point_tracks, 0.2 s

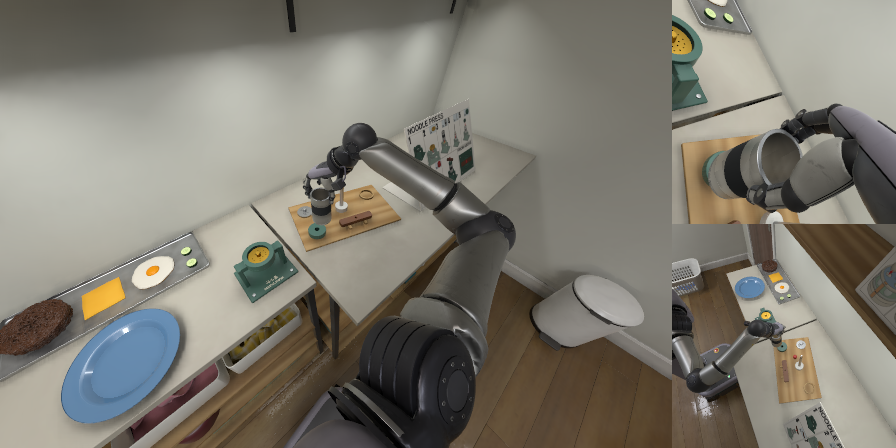R -42 -73 606, 1 68 74, -87 -36 34, 49, tips 12 7 105, 21 68 105, 5 69 105, -8 35 48. Base. Head -49 47. Camera 587, 0 -68 -73
0: (316.5, 156.1, 0.517)
1: (330.4, 200.0, 0.594)
2: (308.9, 191.9, 0.617)
3: (0.012, 0.007, 0.105)
4: (0.021, 0.068, 0.105)
5: (0.005, 0.069, 0.105)
6: (-0.008, 0.035, 0.048)
base: (0.000, 0.000, 0.000)
head: (-0.851, 0.821)

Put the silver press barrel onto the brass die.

0: (288.2, 160.8, 0.480)
1: (305.9, 204.2, 0.563)
2: (285.6, 201.3, 0.571)
3: (0.014, 0.032, 0.101)
4: (0.019, 0.055, 0.103)
5: (0.005, 0.058, 0.102)
6: (-0.008, 0.036, 0.047)
